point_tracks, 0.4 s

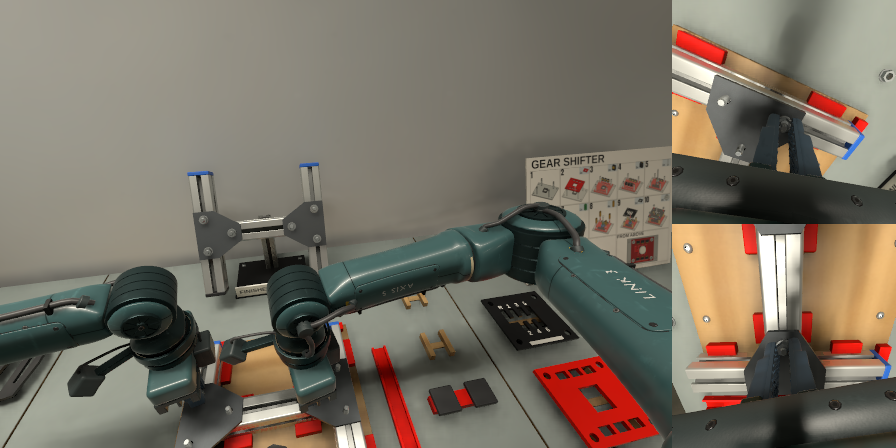R -41 253 439, 1 81 58, -38 -54 75, 12. L -212 253 438, -1 81 59, -38 -55 75, 12. Base. Camera 1382, 0 -81 -59
0: (302.4, 345.0, 0.369)
1: (311.5, 400.5, 0.426)
2: (304.9, 379.9, 0.451)
10: (169.6, 345.9, 0.367)
11: (194.9, 380.3, 0.450)
12: (195.2, 401.0, 0.426)
base: (0.000, 0.000, 0.000)

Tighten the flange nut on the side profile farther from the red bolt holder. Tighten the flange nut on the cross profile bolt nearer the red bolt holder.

0: (302.6, 343.1, 0.370)
1: (308.6, 394.3, 0.433)
2: (306.5, 380.9, 0.448)
10: (170.9, 345.2, 0.368)
11: (198.0, 383.0, 0.446)
12: (196.2, 396.5, 0.431)
